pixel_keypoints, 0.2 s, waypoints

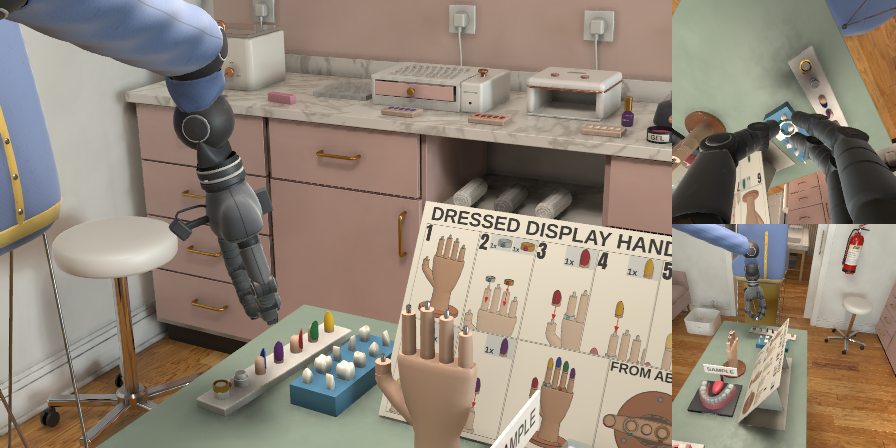R -96 108 1385, 27 91 33, -30 -25 92, 12, tips 0 -17 177, 15 18 178, -15 18 178. Camera 715, -3 -94 -33

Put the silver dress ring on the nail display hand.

R405486476451604477448597469t500505498i500496499m500496499
